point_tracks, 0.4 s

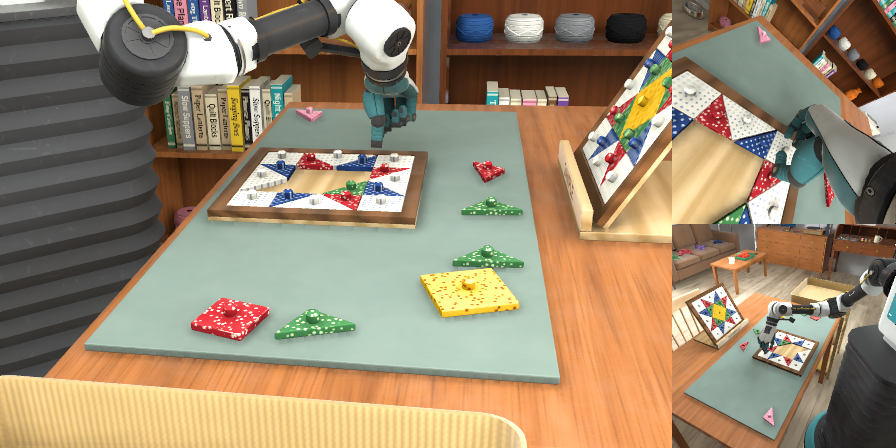R 68 -123 1209, 3 92 39, 17 -39 91, 11, tips 18 28 107, 17 66 108, 6 43 74, -10 40 66, -21 39 59. Base. Camera 414, -3 -92 -39
0: (378.7, 67.1, 1.162)
1: (377.8, 147.2, 1.195)
2: (380.2, 141.2, 1.223)
3: (0.018, 0.028, 0.107)
4: (0.017, 0.066, 0.108)
5: (0.006, 0.043, 0.074)
6: (-0.010, 0.040, 0.066)
7: (-0.021, 0.039, 0.059)
base: (0.000, 0.000, 0.000)

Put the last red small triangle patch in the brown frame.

0: (440.5, 67.0, 1.148)
1: (434.1, 147.7, 1.183)
2: (443.4, 142.4, 1.207)
4: (0.017, 0.065, 0.108)
6: (-0.010, 0.040, 0.065)
base: (0.000, 0.000, 0.001)
